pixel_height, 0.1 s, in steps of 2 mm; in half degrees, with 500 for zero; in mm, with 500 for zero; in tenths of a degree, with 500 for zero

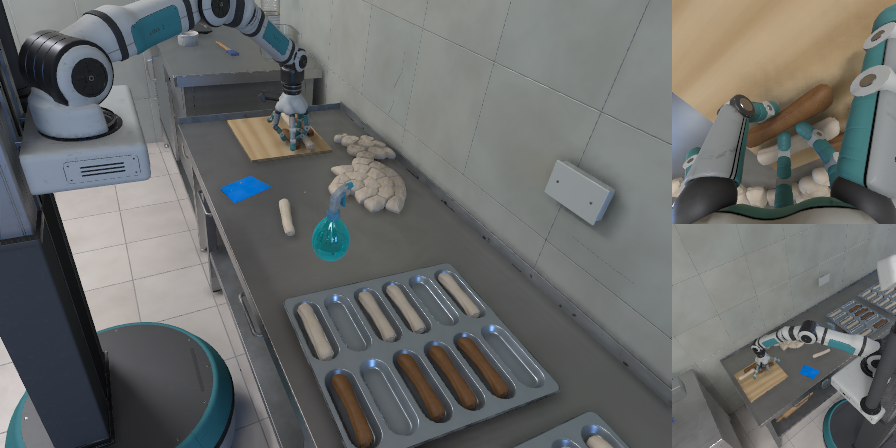R -93 677 1437, 1 100 -1, 91 0 42, 31, tips 0 -23 147, 113 -37 129, 14 19 146, -14 19 146, -112 -36 129. Base. Camera 1467, 5 58 81, 100 -8 0

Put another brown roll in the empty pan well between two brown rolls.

R290135395500500500491t500504500i500500500m497496500r503496500l500500500 B500500500
